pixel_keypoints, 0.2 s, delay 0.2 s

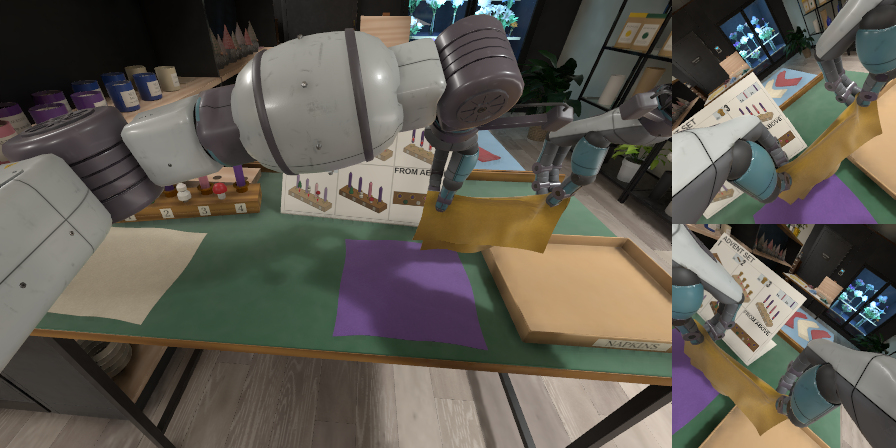R 379 -51 519, 0 80 61, -11 -60 79, 0, tips 22 52 151, 31 68 153, 6 66 153. L 191 -43 534, -1 81 59, -24 57 -78, 0, tips 21 -52 151, 29 -70 154, 7 -67 152. Base. Head 4 37. Camera 446, 0 -80 -60

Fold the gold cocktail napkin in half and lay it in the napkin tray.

R785354516750458514741449514t502520492i499486494m500494497 L657366518637466516635458516t502481492i500515494m500504498 B500500500 E500500
